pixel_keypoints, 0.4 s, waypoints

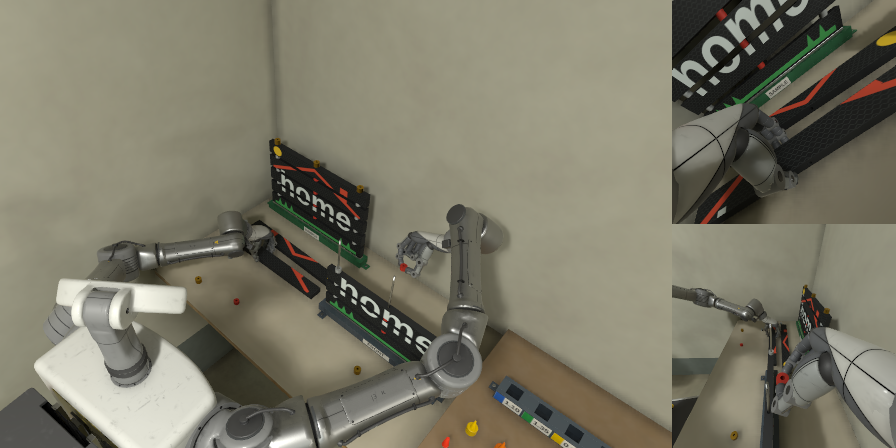R 177 114 1256, -48 78 40, -47 -62 63, 6, tips 17 35 122, 18 66 124, 7 48 72, -11 45 64. L -257 108 1716, -4 74 67, -66 49 -57, 40, tips 14 -22 134, 24 -77 135, 6 -78 135, -11 -78 131. Base. Camera 1270, 4 -73 -68

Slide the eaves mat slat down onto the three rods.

R592511500568568502565561498t499503499i500498499m500500501r500500501 L425507500422548502431538497t504463487i498521494m500512497r500505499 B500500500
